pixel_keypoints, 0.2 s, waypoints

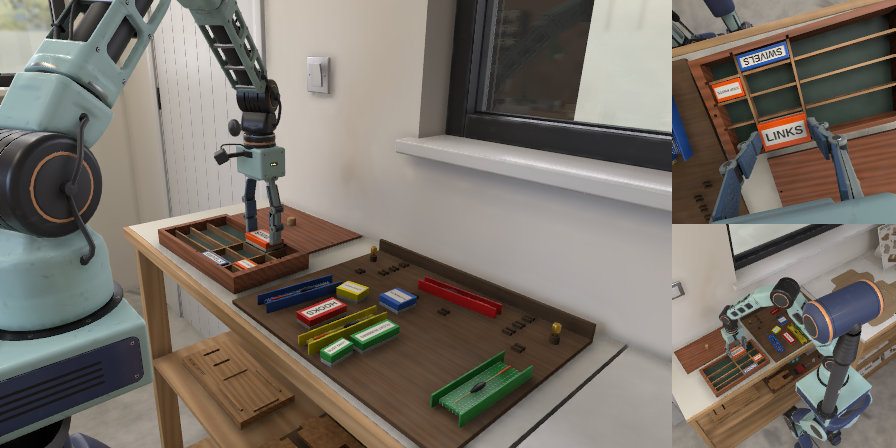R -157 12 1055, -1 94 33, -67 -25 70, 78. Base. Camera 433, 1 -94 -34

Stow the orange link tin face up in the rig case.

R425433503439522507416507500 B500500500
